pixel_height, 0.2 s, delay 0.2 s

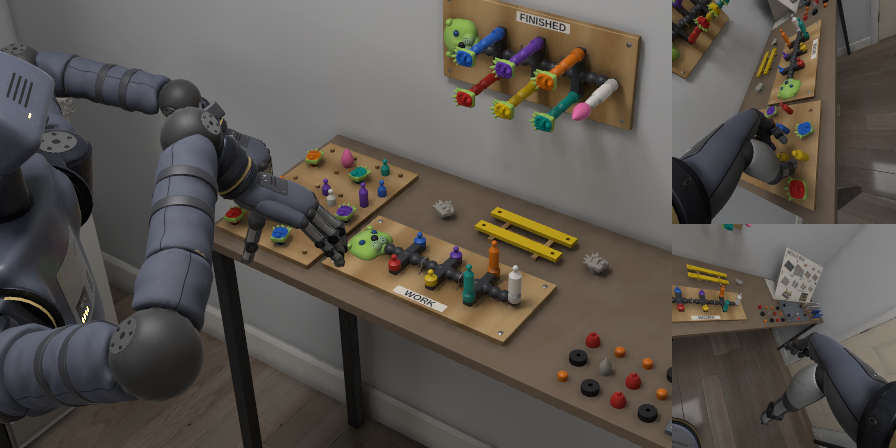R -117 881 1168, 0 100 0, 100 0 5, 96, tips 15 -12 123, 21 106 124, 4 106 125, -13 107 122, -28 104 102. L -225 1119 1647, 0 100 0, -100 0 7, 15, tips 15 -26 124, 15 -69 125, 6 -43 74, -9 -40 66, -22 -39 60. Base. Camera 1205, -4 58 81, 100 7 0

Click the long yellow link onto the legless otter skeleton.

R292251324 L254216046500501501497t500496500i500503500m500500500r500500499l500500500 B500500500
